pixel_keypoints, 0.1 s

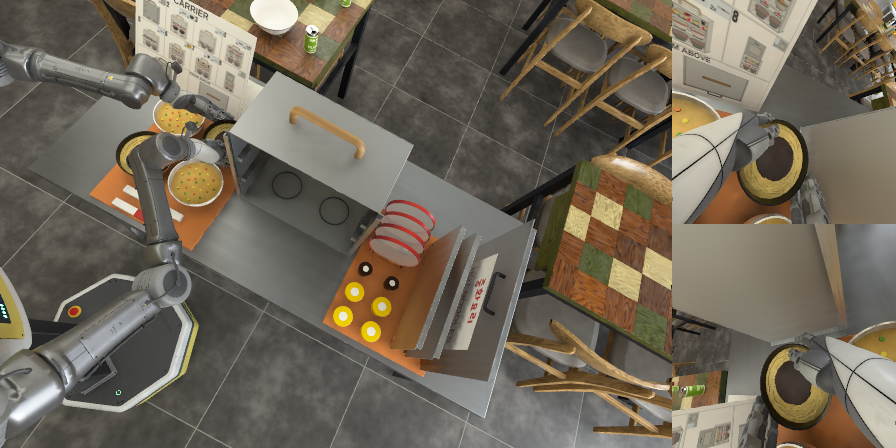R -359 -282 1044, 2 -75 66, 54 56 62, 40, tips 30 104 101, 29 155 104, 5 166 109, -19 157 104. L -363 -292 1047, 57 79 22, -19 39 -90, 38, tips 30 -104 101, 28 -152 108, 5 -165 110, -20 -157 105. Base. Camera 1077, 17 -33 -93

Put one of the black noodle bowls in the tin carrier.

R372393493374344490390369496t500500500m500500500r501499501 L357306491378359495387356488t500500500i500498497r500500500 B500500500
